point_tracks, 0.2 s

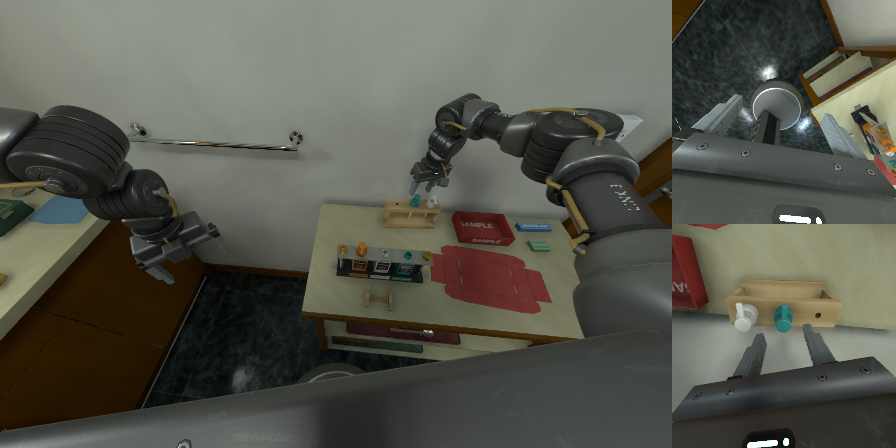R 299 -121 793, -3 52 85, -97 20 -15, 52. L -304 86 494, 0 62 79, 81 -46 36, 110. Camera 1544, 0 -62 -79
0: (433.0, 163.6, 0.691)
1: (428.6, 187.2, 0.798)
2: (410.0, 190.7, 0.787)
10: (164.3, 229.4, 0.400)
11: (226.1, 247.2, 0.517)
12: (165.0, 278.1, 0.470)

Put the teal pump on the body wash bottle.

0: (431.4, 166.6, 0.700)
1: (427.3, 189.5, 0.807)
2: (408.9, 193.0, 0.796)
10: (164.3, 229.4, 0.400)
11: (226.0, 247.2, 0.517)
12: (164.9, 278.0, 0.470)
